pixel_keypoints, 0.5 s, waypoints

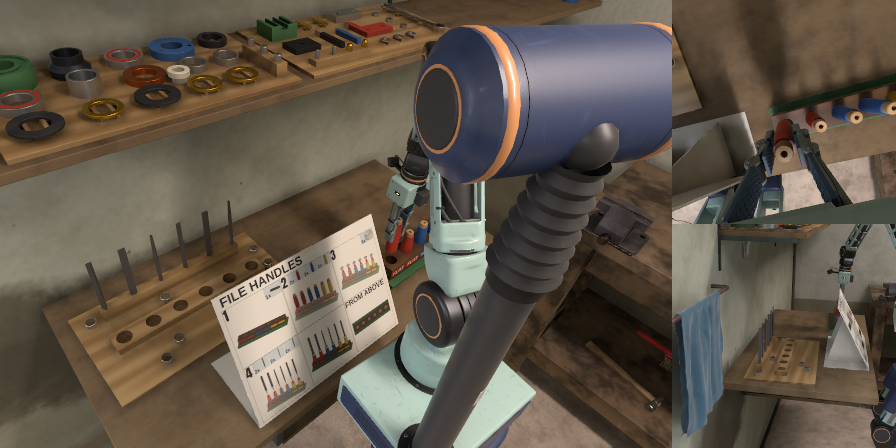R 155 19 1202, -15 72 68, 72 -39 57, 28. Base. Camera 942, 9 -75 -65

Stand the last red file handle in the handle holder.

R570470513557523518562519505 B500500500
